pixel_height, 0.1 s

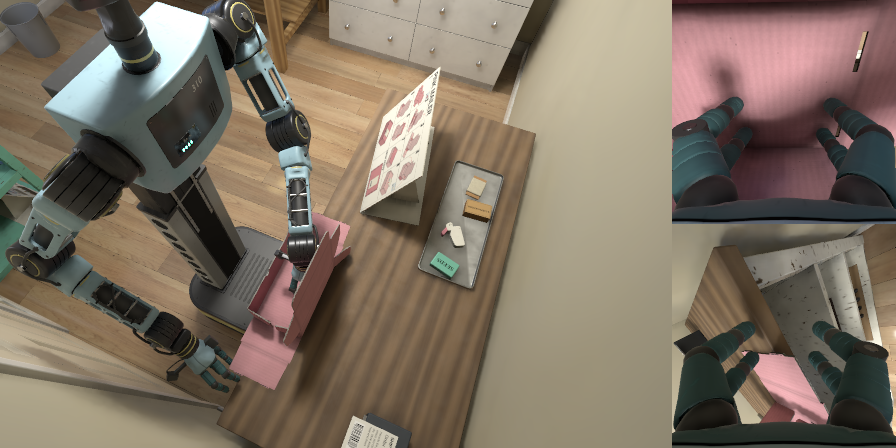R -285 1106 129, 52 78 -35, -45 60 66, 56, tips 19 -36 131, 19 36 131, -19 36 131, -19 -36 131. L -76 1096 389, 1 100 -1, 41 0 91, 79, tips 18 47 131, 19 -48 131, -19 -44 131, -19 45 131. Base. Camera 1113, 0 89 46, 100 0 0

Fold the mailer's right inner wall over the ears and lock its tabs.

R235378007500500500500t500500500m500500500r500500500 L308279004501499501485t500498500i500503501m500499501r500500501 B500500500
